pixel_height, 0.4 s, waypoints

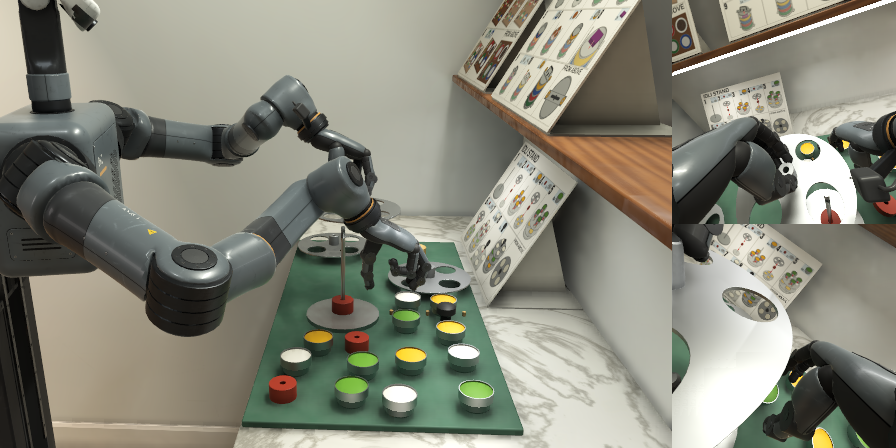R 98 445 1055, -2 99 10, 99 1 16, 60, tips 17 8 124, 27 85 125, 6 85 124, -13 40 66. L 34 320 1174, 11 94 -32, -96 2 -28, 15, tips 17 -30 123, 25 -61 124, 6 -61 124, -14 -43 56. Base. Camera 561, 0 31 95, 100 0 0

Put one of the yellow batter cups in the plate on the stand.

R413276134489500498501t500500500i500500500m500501500r500500501 L342204236501500500485t502482495i499509497m500510496r500500500 B500500500
